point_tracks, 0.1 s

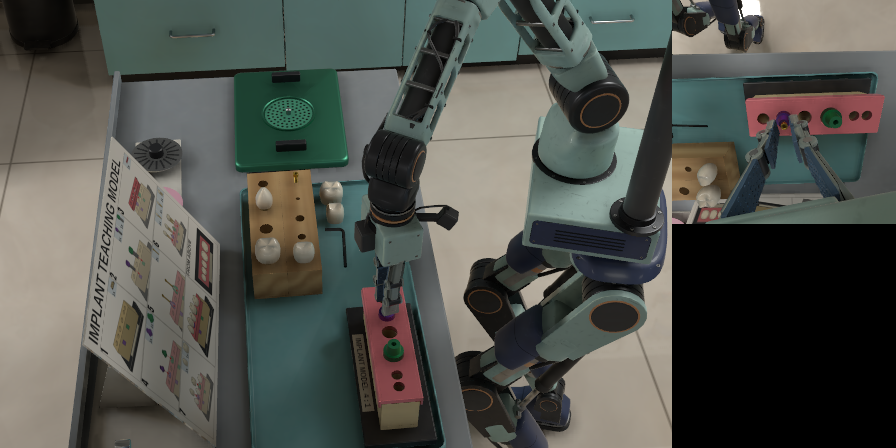R 78 111 1556, -1 71 71, 32 67 -67, 19. Camera 1318, 0 -71 -71
0: (389.4, 241.1, 1.471)
1: (381.6, 286.5, 1.569)
2: (390.6, 304.7, 1.543)

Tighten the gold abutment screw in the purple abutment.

0: (389.6, 241.1, 1.471)
1: (384.2, 290.7, 1.563)
2: (388.2, 300.3, 1.549)
